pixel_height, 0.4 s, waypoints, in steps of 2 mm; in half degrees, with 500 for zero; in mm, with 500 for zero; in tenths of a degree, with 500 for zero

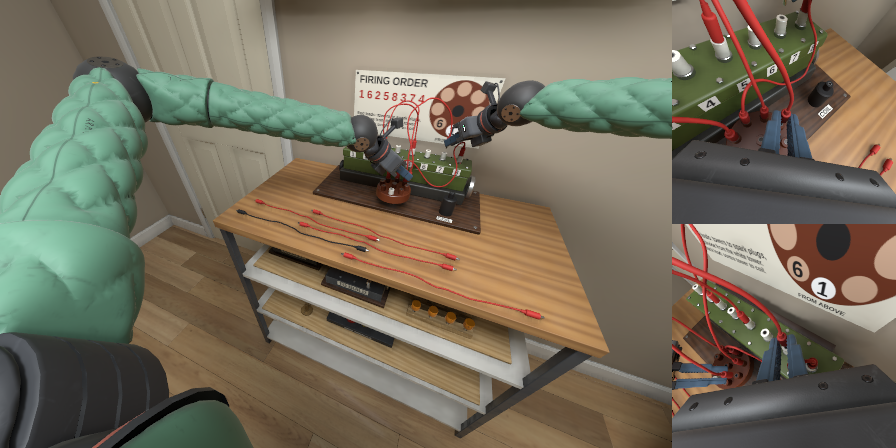R 344 269 711, -27 66 70, 93 0 36, 10. L 210 347 653, 73 66 21, 28 0 -96, 10. Base. Camera 1305, 0 64 77, 100 0 0

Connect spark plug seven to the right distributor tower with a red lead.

R449143515500500500490 L405176476500500499490
